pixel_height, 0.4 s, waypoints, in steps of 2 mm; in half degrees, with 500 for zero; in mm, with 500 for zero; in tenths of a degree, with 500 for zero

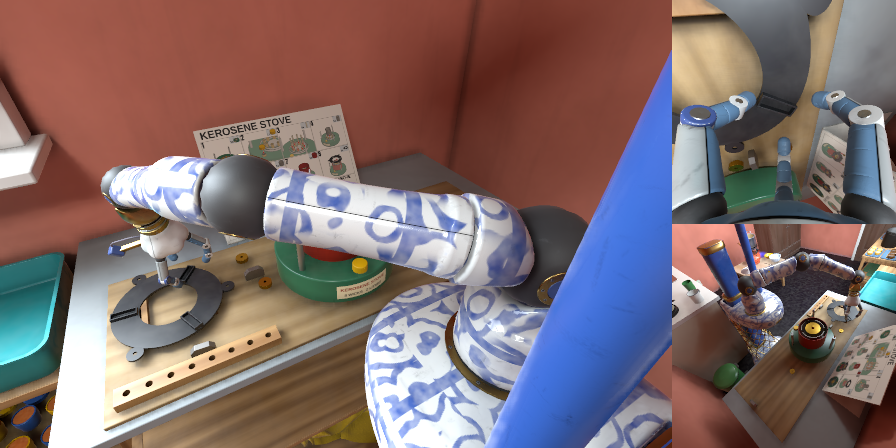R -357 531 598, 3 96 27, 12 -28 95, 72, tips 0 -44 147, 38 22 147, -38 22 147. Base. Camera 1366, -2 58 81, 100 3 0

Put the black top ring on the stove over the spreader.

R187271406500500500501t500500500i500500500m501500500 B500500500
